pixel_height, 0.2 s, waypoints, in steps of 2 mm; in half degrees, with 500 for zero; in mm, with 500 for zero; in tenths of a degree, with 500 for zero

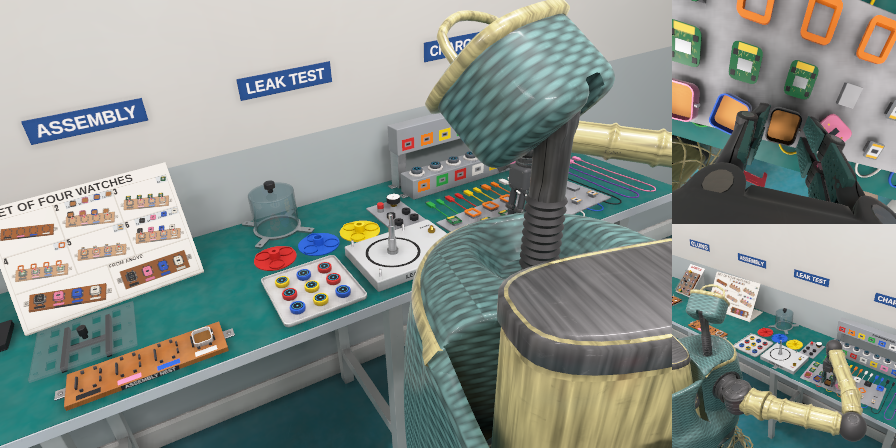R 430 640 1105, 1 100 1, 89 -1 46, 46. Base. Camera 1459, -5 49 87, 99 11 0

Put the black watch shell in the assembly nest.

R523214409501500500489 B500500500
